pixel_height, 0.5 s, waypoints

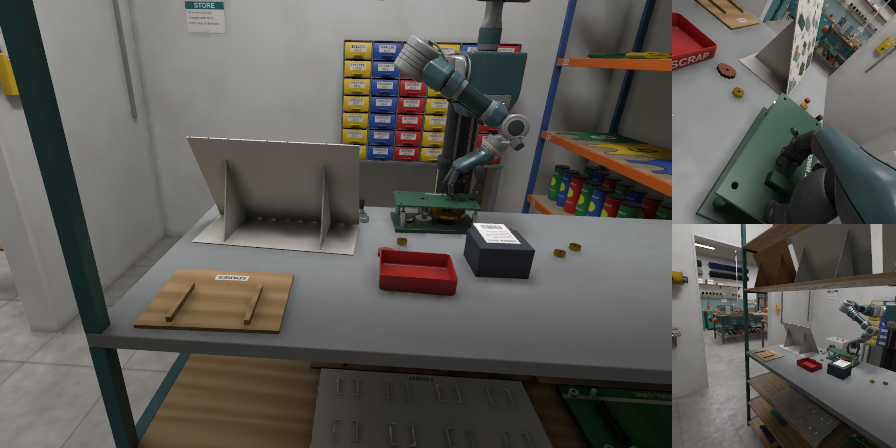R 369 359 1073, -3 100 -1, -100 -3 6, 39, tips 15 20 124, 24 76 126, 6 73 125, -10 40 65, -21 39 59. Base. Camera 455, 1 39 92, 100 -2 0

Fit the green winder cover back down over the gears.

R462193101500500500497t500500501i500497499m500499500r500500500l500500500 B500500500
